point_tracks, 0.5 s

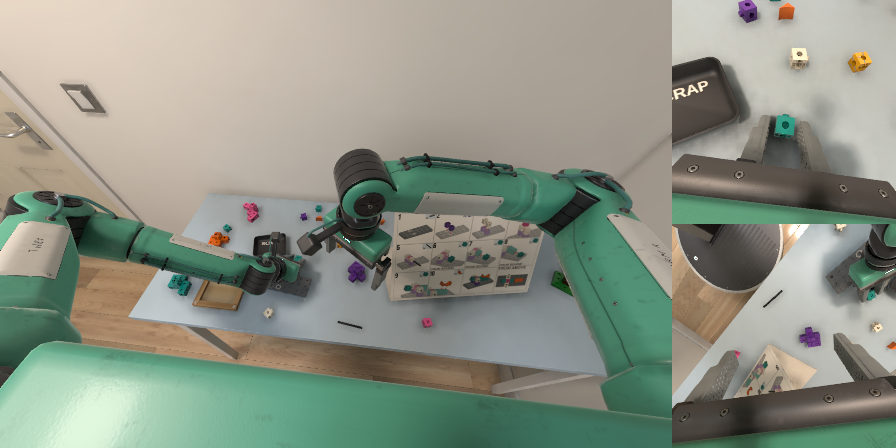R 33 80 484, -1 64 77, -72 -54 44, 110. L -128 118 791, 31 -4 95, 91 32 -28, 32. Base. Head 6 50. Camera 1481, 0 -64 -77
0: (356.3, 224.8, 0.391)
1: (377.5, 284.0, 0.455)
2: (328.4, 244.2, 0.512)
10: (276.0, 267.0, 0.677)
11: (302.8, 261.9, 0.784)
12: (289.1, 256.1, 0.799)
base: (0.000, 0.000, 0.000)
head: (0.108, 0.873)

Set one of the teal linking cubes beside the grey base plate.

0: (356.2, 224.7, 0.392)
1: (377.4, 283.9, 0.455)
2: (328.3, 244.1, 0.512)
10: (275.9, 267.0, 0.677)
11: (298.4, 260.1, 0.789)
12: (293.1, 257.9, 0.794)
